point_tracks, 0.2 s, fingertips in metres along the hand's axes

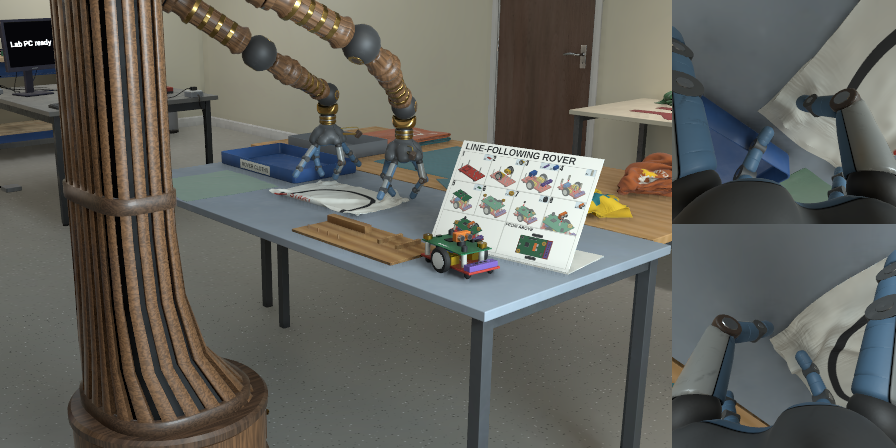R 221 -103 2799, 1 96 27, -82 -14 55, 53, tips 0 -34 179, 144 0 159, 1 39 180, -146 0 158. L -27 -182 3067, 1 96 27, 64 20 -74, 55, tips 0 37 179, 144 0 160, 0 -37 179, -146 0 158. Base. Camera 1467, -1 -96 -27
0: (402.8, 155.4, 2.767)
1: (412.2, 192.9, 2.778)
2: (392.9, 190.1, 2.819)
3 thumb: (0.000, -0.034, 0.179)
4 index: (0.144, 0.000, 0.159)
5 middle: (0.001, 0.039, 0.180)
6 ring: (-0.146, 0.000, 0.158)
10: (327.0, 139.2, 3.035)
11: (334.0, 174.0, 3.039)
12: (320.8, 170.7, 3.095)
13 thumb: (0.000, 0.037, 0.179)
14 index: (0.144, 0.000, 0.160)
15 middle: (0.000, -0.037, 0.179)
16 ring: (-0.146, 0.000, 0.158)
base: (0.000, 0.000, 0.000)

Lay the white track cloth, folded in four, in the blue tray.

0: (402.5, 150.7, 2.762)
1: (411.5, 188.2, 2.774)
2: (392.8, 185.6, 2.813)
4 index: (0.146, 0.000, 0.157)
5 middle: (0.000, 0.035, 0.179)
10: (326.9, 133.0, 3.019)
11: (333.4, 167.9, 3.025)
12: (321.0, 164.8, 3.077)
13 thumb: (0.000, 0.035, 0.179)
14 index: (0.147, 0.000, 0.156)
15 middle: (0.000, -0.035, 0.179)
16 ring: (-0.146, 0.000, 0.157)
